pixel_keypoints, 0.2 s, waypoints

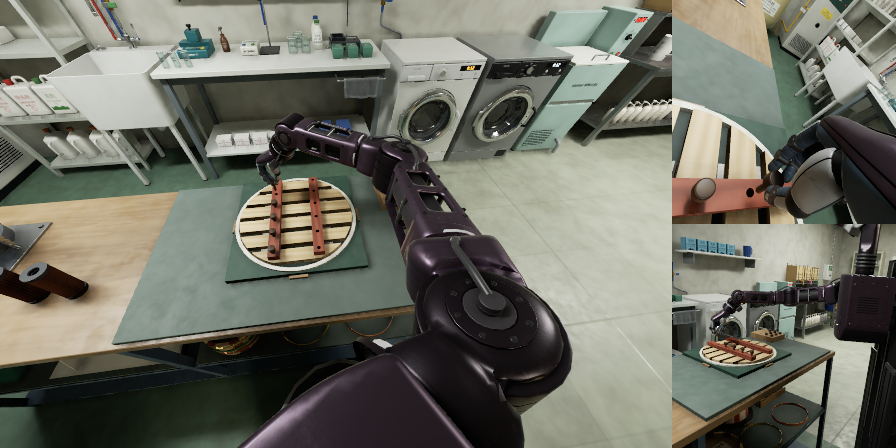R -192 -132 678, 0 62 79, -89 -36 29, 10, tips 12 26 104, 21 49 106, 5 49 104, -8 36 47, -18 35 43. Base. Head -38 52. Camera 570, 0 -62 -78

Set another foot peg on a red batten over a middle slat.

R427384508439438511434434506t504513496i498489496m501497499r500499501l501499501 B500500500
